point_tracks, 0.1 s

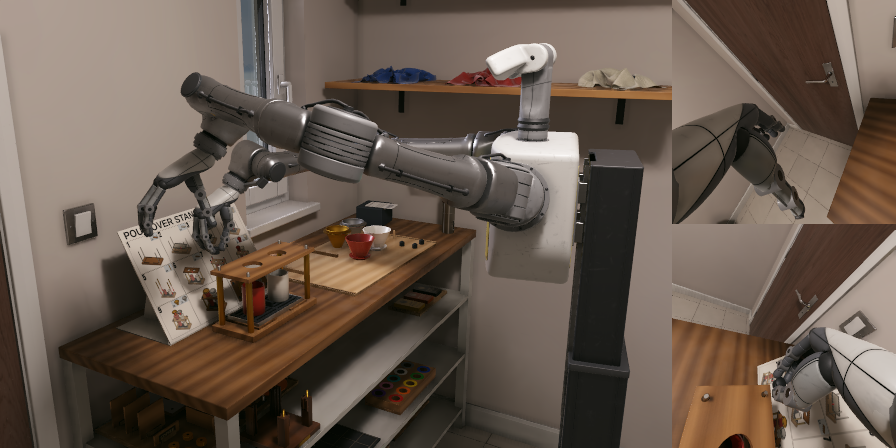R -293 55 1564, 1 96 27, -88 14 -45, 10, tips 16 35 134, 26 61 136, 7 62 135, -11 47 60. L -301 -1 1239, 1 96 28, 90 -13 41, 104, tips 9 10 133, 25 -112 135, 7 -113 135, -11 -113 131. Base. Camera 1564, -1 -96 -27
0: (211.0, 197.4, 1.531)
1: (220.1, 244.5, 1.570)
2: (208.1, 246.5, 1.557)
3: (0.016, 0.035, 0.134)
4: (0.026, 0.061, 0.136)
5: (0.007, 0.062, 0.135)
6: (-0.011, 0.047, 0.060)
10: (173.6, 160.8, 1.206)
11: (210.3, 218.4, 1.264)
12: (145.8, 226.7, 1.213)
13: (0.009, 0.010, 0.133)
14: (0.025, -0.112, 0.135)
15: (0.007, -0.113, 0.135)
16: (-0.011, -0.113, 0.131)
base: (0.000, 0.000, 0.000)

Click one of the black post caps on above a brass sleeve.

0: (211.6, 197.3, 1.532)
1: (218.7, 244.8, 1.569)
2: (210.7, 246.0, 1.560)
3: (0.012, 0.044, 0.132)
4: (0.025, 0.057, 0.134)
5: (0.007, 0.058, 0.133)
10: (173.6, 160.8, 1.206)
11: (210.2, 218.4, 1.264)
12: (145.7, 226.6, 1.213)
